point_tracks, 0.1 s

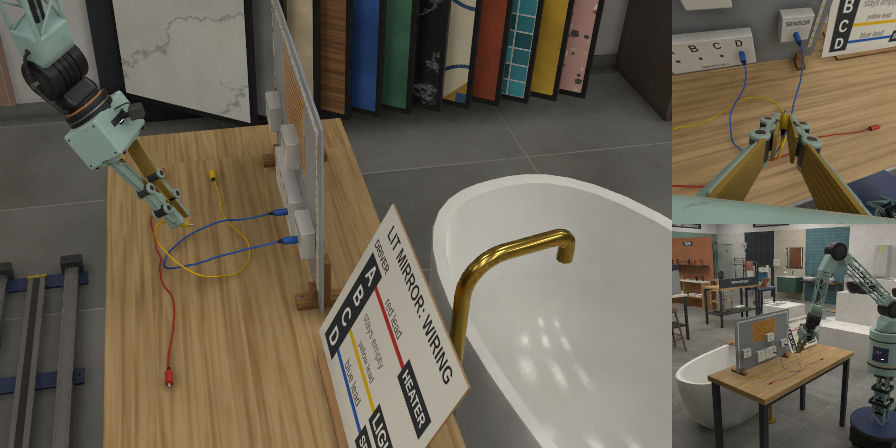R -307 -22 1704, 54 74 41, -20 58 -79, 12. Camera 1951, 1 -80 -61
0: (133.2, 163.4, 1.655)
1: (176.0, 206.8, 1.717)
2: (170.2, 216.6, 1.691)

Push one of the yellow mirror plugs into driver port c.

0: (149.9, 156.1, 1.689)
1: (190.8, 196.5, 1.757)
2: (189.3, 202.6, 1.742)
